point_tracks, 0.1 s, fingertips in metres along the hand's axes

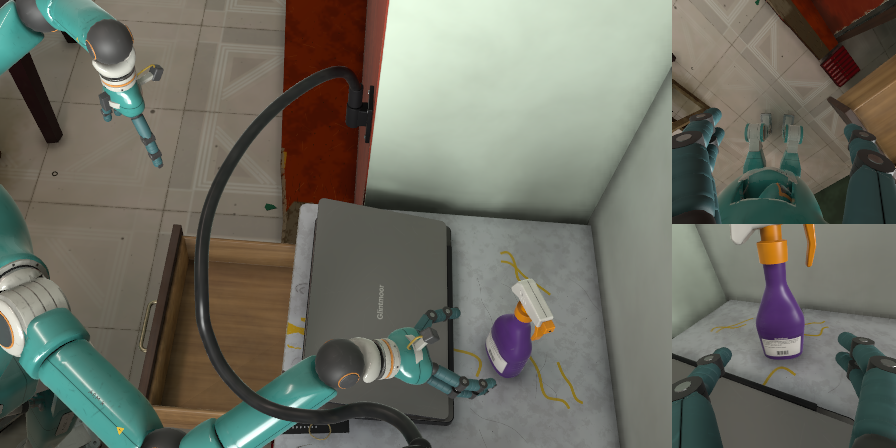R 209 200 1293, 87 -1 49, 29 81 -51, 114, tips 0 -66 145, 12 65 147, -12 65 146. L -374 -164 1502, -4 55 83, 66 64 -40, 126, tips 0 75 145, 12 -74 147, -12 -74 147. Camera 2032, 4 -55 -83
0: (404.0, 355.3, 1.234)
1: (450.9, 312.0, 1.327)
2: (482.7, 387.0, 1.259)
3 thumb: (0.000, -0.066, 0.145)
4 index: (0.012, 0.065, 0.147)
5 middle: (-0.012, 0.065, 0.146)
10: (121.5, 89.8, 1.402)
11: (155.7, 158.6, 1.473)
12: (111.5, 111.5, 1.531)
13 thumb: (0.000, 0.075, 0.145)
14 index: (0.012, -0.074, 0.147)
15 middle: (-0.012, -0.074, 0.147)

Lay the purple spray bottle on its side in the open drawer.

0: (421.3, 350.1, 1.244)
1: (465.0, 309.3, 1.338)
2: (497.5, 377.5, 1.275)
3 thumb: (0.000, -0.062, 0.146)
4 index: (0.012, 0.062, 0.147)
5 middle: (-0.012, 0.062, 0.147)
10: (121.6, 89.8, 1.402)
11: (155.8, 158.6, 1.473)
12: (111.6, 111.5, 1.531)
